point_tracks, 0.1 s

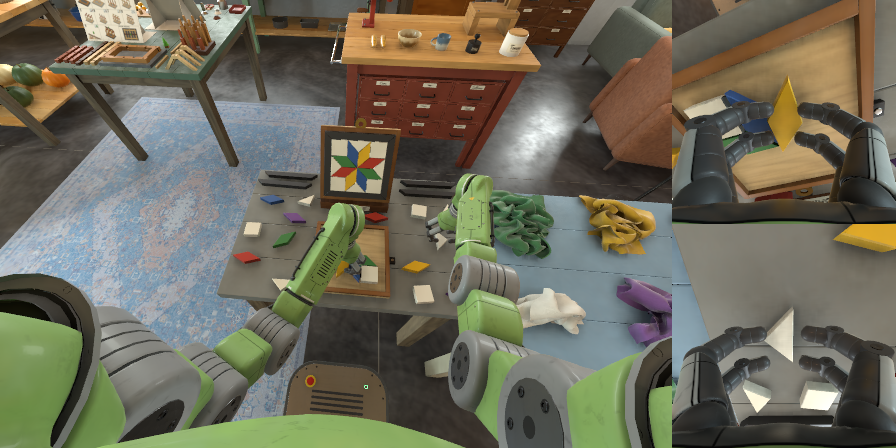R 370 48 893, 0 56 83, -100 -5 3, 33, tips 19 -24 131, 18 25 130, -18 24 130, -18 -24 131. L 24 132 826, 0 56 83, -90 -36 25, 23, tips 19 21 131, 18 -18 131, -18 -18 131, -18 20 131. Base. Camera 799, 0 -56 -83
0: (454.1, 216.9, 0.793)
1: (448.3, 237.0, 0.892)
2: (433.1, 236.3, 0.893)
3: (0.019, -0.024, 0.131)
4: (0.018, 0.025, 0.130)
5: (-0.018, 0.024, 0.130)
6: (-0.018, -0.024, 0.131)
10: (343.4, 245.6, 0.726)
11: (336.6, 260.9, 0.831)
12: (348.5, 266.2, 0.820)
13: (0.019, 0.021, 0.131)
14: (0.018, -0.018, 0.131)
15: (-0.018, -0.018, 0.131)
16: (-0.018, 0.020, 0.131)
base: (0.000, 0.000, 0.000)

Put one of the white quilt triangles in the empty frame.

0: (452.3, 219.5, 0.805)
1: (445.9, 239.0, 0.904)
2: (432.6, 238.3, 0.905)
3: (0.019, -0.022, 0.130)
4: (0.018, 0.020, 0.130)
5: (-0.018, 0.019, 0.130)
6: (-0.018, -0.019, 0.131)
10: (344.0, 246.8, 0.731)
11: (339.2, 262.7, 0.835)
12: (346.9, 266.2, 0.828)
13: (0.019, 0.016, 0.129)
14: (0.018, -0.010, 0.126)
15: (-0.018, -0.009, 0.127)
16: (-0.018, 0.009, 0.126)
